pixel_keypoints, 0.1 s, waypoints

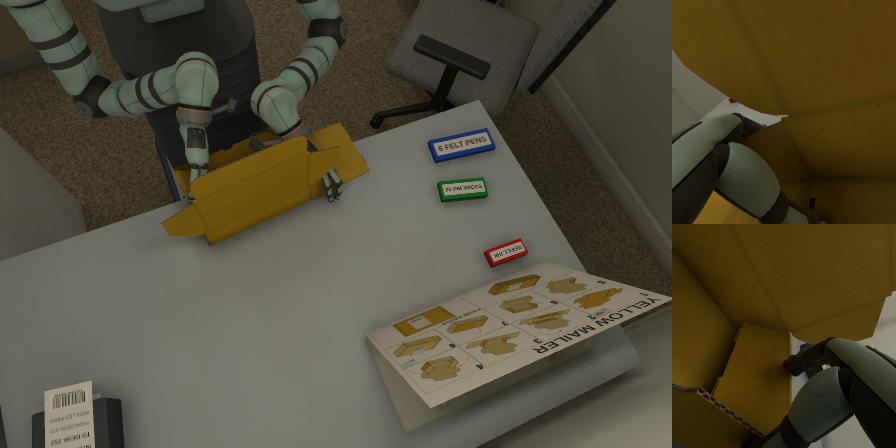R -289 -91 977, -35 61 71, 23 79 -56, 81, tips 14 -8 102, 18 87 105, 3 89 105. L -48 -73 1041, -5 71 70, -91 -33 27, 77, tips 15 4 103, 17 -82 106, 3 -90 105. Base. Camera 1760, 6 -37 -93

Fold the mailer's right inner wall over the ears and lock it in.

R369373507358412504362460515t502501500i500501500m505475500 L477384510460442509496461509t493501500i500501499m500500500 B500500500
